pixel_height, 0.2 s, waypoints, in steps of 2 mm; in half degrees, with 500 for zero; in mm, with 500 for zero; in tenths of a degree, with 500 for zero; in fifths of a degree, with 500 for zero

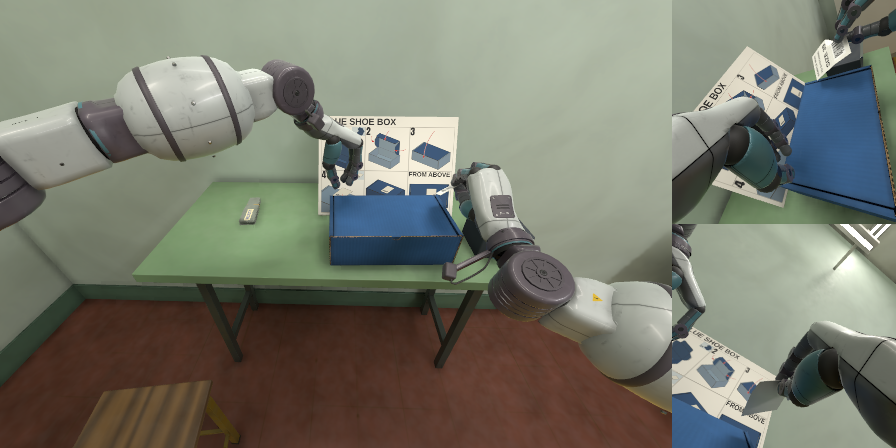R 268 271 494, 4 36 93, 1 -93 36, 0, tips 20 55 152, 29 67 154, 6 62 152. L 15 303 590, 0 100 4, -81 2 -58, 15, tips 21 -41 153, 30 -75 154, 6 -76 155. Base. Head 2 37. Camera 1252, 0 60 80, 100 0 0

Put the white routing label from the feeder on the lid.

R432184489505499500500t504522490i501482492m500497498 L341179474500500500501t500500500i500499500m500500500 B500500500
